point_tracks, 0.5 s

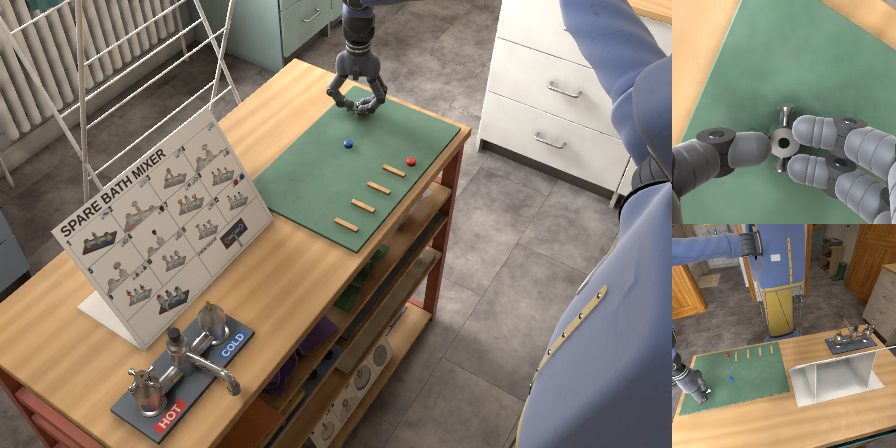R 56 -305 1845, 1 67 74, 99 10 -11, 12, tips 0 -20 159, 15 15 161, -15 14 160. Base. Camera 1192, -1 -67 -74
0: (357.0, 68.4, 1.756)
1: (350.4, 106.2, 1.847)
2: (362.6, 107.2, 1.843)
3: (0.000, -0.020, 0.159)
4: (0.015, 0.015, 0.161)
5: (-0.015, 0.014, 0.160)
base: (0.000, 0.000, 0.000)

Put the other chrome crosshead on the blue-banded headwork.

0: (356.6, 64.5, 1.744)
1: (352.3, 103.0, 1.834)
2: (359.9, 103.6, 1.832)
3: (0.000, -0.015, 0.156)
4: (0.015, 0.011, 0.157)
5: (-0.015, 0.012, 0.158)
